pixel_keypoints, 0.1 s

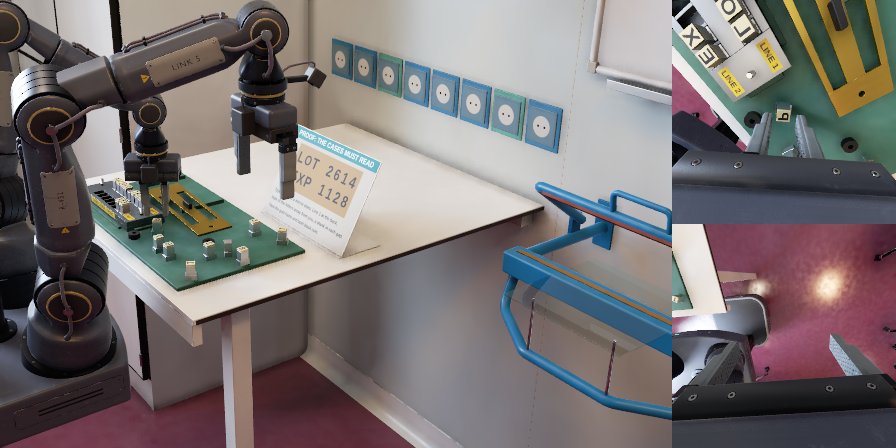R -107 -69 1327, -2 91 41, 60 34 -73, 110. L -383 -30 1892, -1 91 41, 100 1 0, 28. Base. Camera 818, 1 -91 -41

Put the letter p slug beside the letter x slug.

R427314500406411500452450500 L317408503332487503309487503
